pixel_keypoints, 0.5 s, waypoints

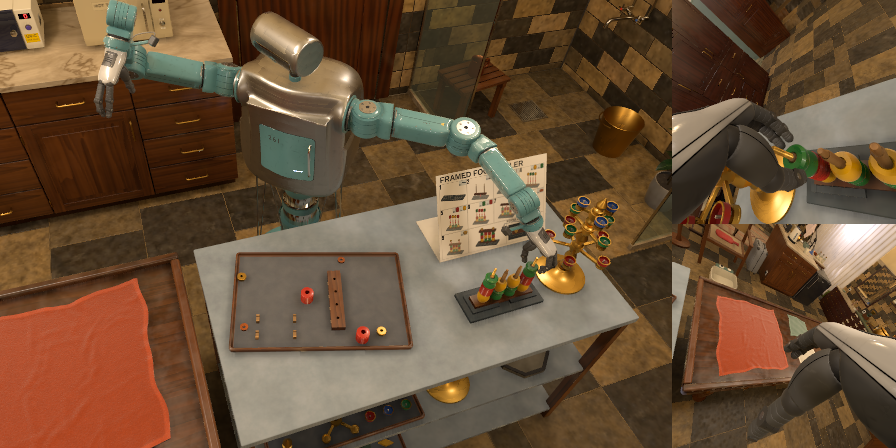R -591 -336 1533, -7 66 75, -35 69 -64, 96, tips 15 -12 123, 21 106 124, 4 106 125. L 603 122 1710, -5 64 77, -80 -48 36, 39, tips 15 -18 124, 24 -73 125, 7 -72 126. Base. Camera 2281, 7 -66 -75

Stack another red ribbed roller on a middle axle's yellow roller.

R274258500 L695512462671540467693562459t500507500i500491500m500489500
